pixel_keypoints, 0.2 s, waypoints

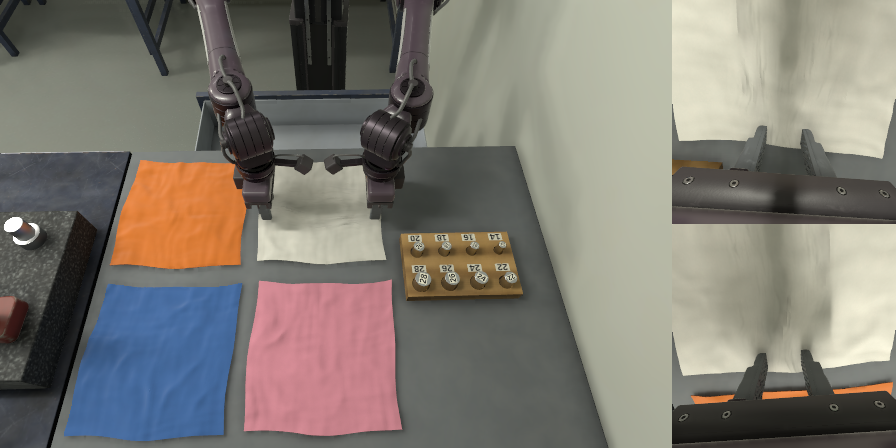R -141 -40 838, 0 49 87, 0 87 -49, 38. L 79 -41 840, -1 49 87, -1 -87 49, 39. Base. Camera 1626, 1 -49 -87

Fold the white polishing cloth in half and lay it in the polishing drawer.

R421418504432455501430487505 L543417503536454501538487505 B500500500
